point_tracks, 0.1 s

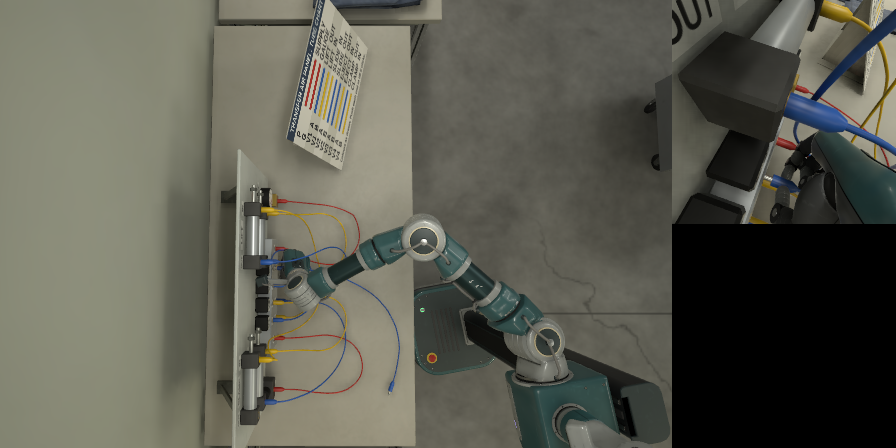R -158 132 1213, -37 33 87, 8 -92 38, 0, tips 18 35 106, 19 56 108, 7 45 63, -10 43 56, -20 38 54. Camera 1320, 0 -7 -100
0: (292.8, 257.5, 1.108)
1: (281.2, 271.1, 1.209)
2: (282.1, 264.4, 1.217)
3: (0.018, 0.035, 0.106)
4: (0.019, 0.056, 0.108)
5: (0.007, 0.045, 0.063)
6: (-0.010, 0.043, 0.056)
7: (-0.020, 0.038, 0.054)

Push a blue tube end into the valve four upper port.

0: (292.1, 257.5, 1.108)
1: (280.5, 271.0, 1.209)
2: (281.4, 264.3, 1.217)
3: (0.020, 0.056, 0.093)
4: (0.023, 0.036, 0.094)
6: (-0.010, 0.044, 0.056)
